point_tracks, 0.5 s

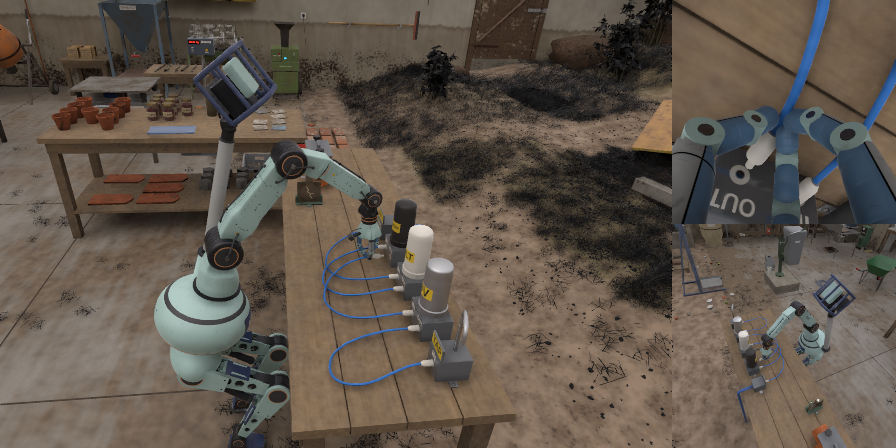R 127 118 1745, 2 86 50, -14 -50 86, 2, tips 0 -13 147, 7 4 147, -3 5 147. Base. Camera 1015, 4 -87 -50
0: (368.0, 227.0, 1.685)
1: (368.2, 255.1, 1.736)
2: (367.0, 251.9, 1.754)
3: (0.000, -0.013, 0.147)
4: (0.007, 0.004, 0.147)
5: (-0.003, 0.005, 0.147)
base: (0.000, 0.000, 0.000)

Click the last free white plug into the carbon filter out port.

0: (373.8, 227.5, 1.690)
1: (374.3, 256.8, 1.733)
2: (372.2, 251.2, 1.767)
3: (0.000, 0.008, 0.135)
4: (-0.019, -0.011, 0.126)
5: (0.020, -0.011, 0.127)
